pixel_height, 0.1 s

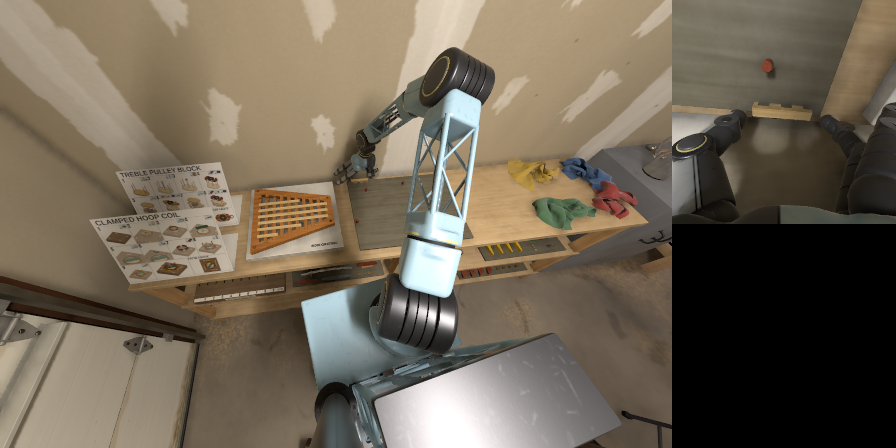R 127 872 857, -4 99 15, -98 -1 -17, 101, tips 0 -64 176, 30 124 157, 0 61 178, -30 124 157. Base. Head -16 57. Camera 930, 0 84 54, 100 0 0

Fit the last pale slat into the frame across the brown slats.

R359177045500500500501t500500500i500500500m500500500r500500500 B500500500
